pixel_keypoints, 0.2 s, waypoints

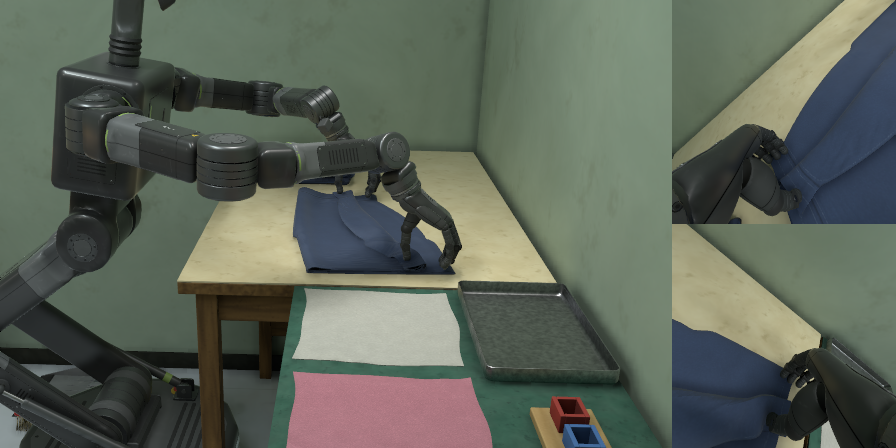R 170 61 1418, -11 93 34, 99 11 1, 52, tips 15 13 124, 21 81 125, 4 81 125, -13 81 121, -27 83 109. L 45 -82 1806, -11 94 34, -99 -11 -1, 52, tips 15 -13 124, 21 -80 125, 4 -80 125, -13 -81 122, -27 -82 109. Base. Camera 559, 2 -94 -34

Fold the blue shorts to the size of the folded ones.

R596458501572547501610549500t500499500i500500500m500501500r500500500l500500500 L522380499507450500533452499t500500500i500499500m500499500r500499500l500500500 B500500500
